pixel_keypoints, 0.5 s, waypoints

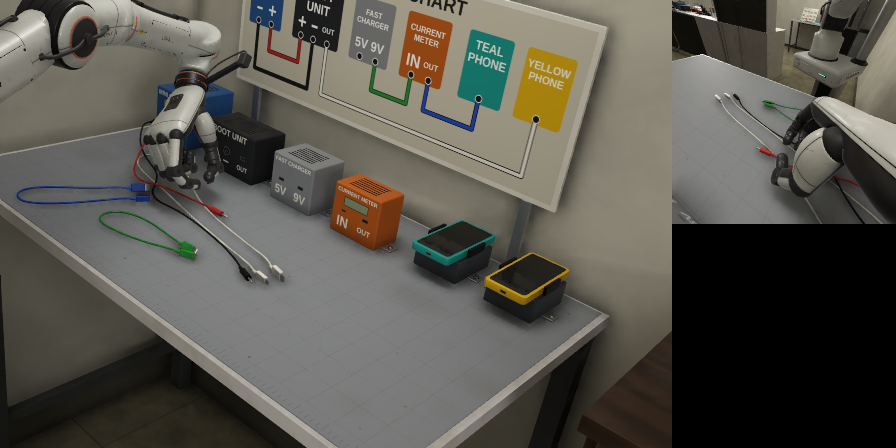R -250 -70 1506, 28 94 21, -49 33 -81, 7, tips 24 46 155, 25 88 157, 9 61 105, -14 57 93, -31 55 85. Base. Camera 674, 14 -89 -44

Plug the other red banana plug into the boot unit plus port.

R349361499372451495365456499t500500500i500500500m500500500r500500499l500500500 B500500500
